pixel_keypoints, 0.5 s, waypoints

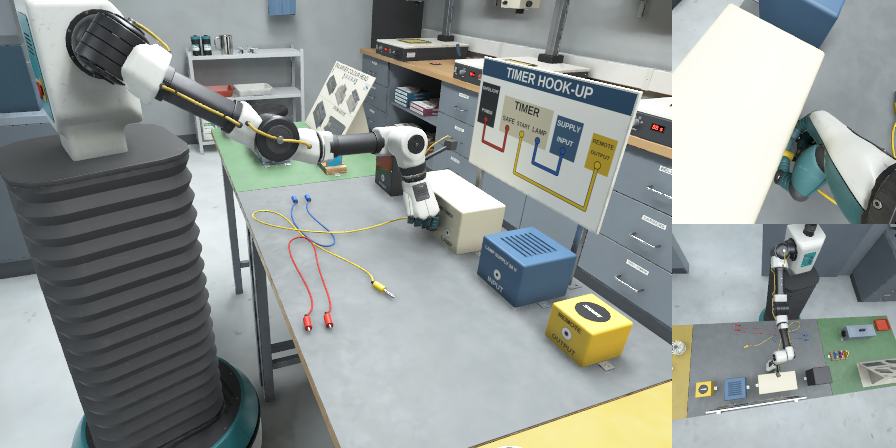R 226 -5 1178, 9 52 85, 27 81 -52, 2, tips 15 34 106, 19 56 108, 6 45 62, -10 43 55, -22 42 50. Base. Camera 567, 1 -89 -46

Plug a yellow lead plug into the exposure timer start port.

R592455498586491497589498501t501500500i500499500m500500500r500500500l501500500 B500500500
